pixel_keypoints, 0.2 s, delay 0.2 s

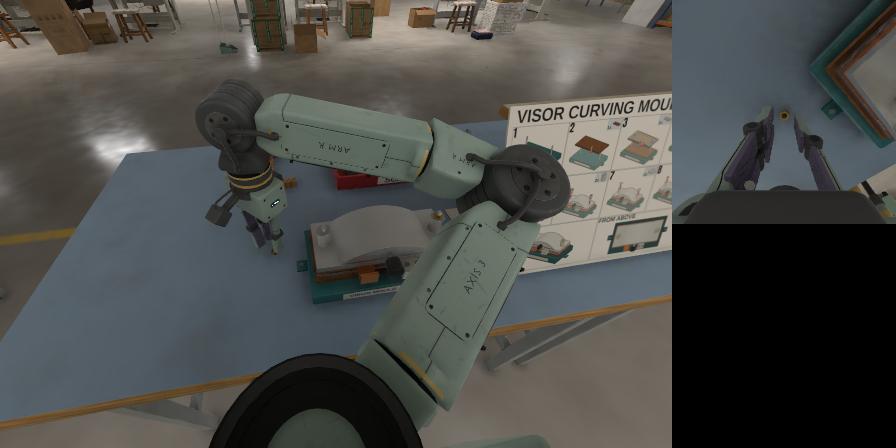R -129 31 502, 0 67 74, 81 44 -40, 26. Base. Head -10 48. Camera 1286, 0 -67 -74

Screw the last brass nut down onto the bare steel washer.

R421455509427516508443532508 B500500500
